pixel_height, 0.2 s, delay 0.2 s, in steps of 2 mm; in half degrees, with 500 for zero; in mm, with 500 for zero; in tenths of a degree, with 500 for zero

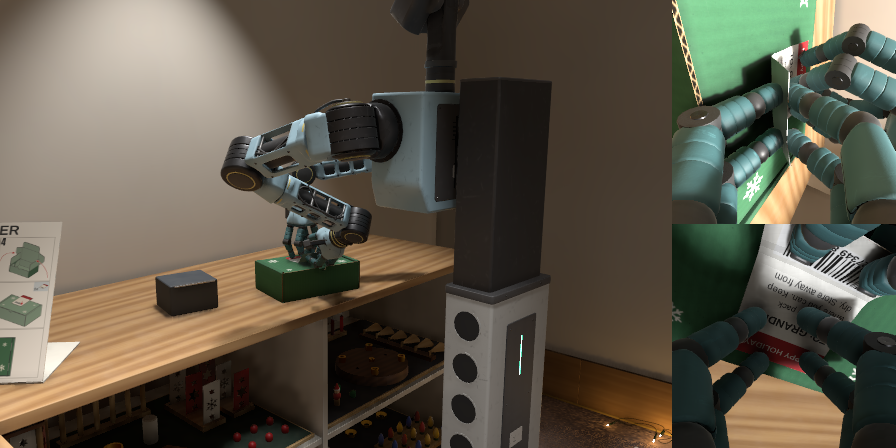R -94 376 1592, -1 100 1, -53 0 -85, 19, tips 18 -19 131, 19 16 130, -19 19 131, -19 -19 131. L -57 365 1533, -48 49 73, -26 -87 41, 0, tips 19 5 131, 19 -7 130, -19 -7 131, -19 6 130. Base. Camera 1230, 0 18 98, 100 0 0

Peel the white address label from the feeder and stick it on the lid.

R301254424501500500507t500500500i500507504m500501499r500500500 L313253433500500500500t500492496i500510496m500509496r500490495 B500500500
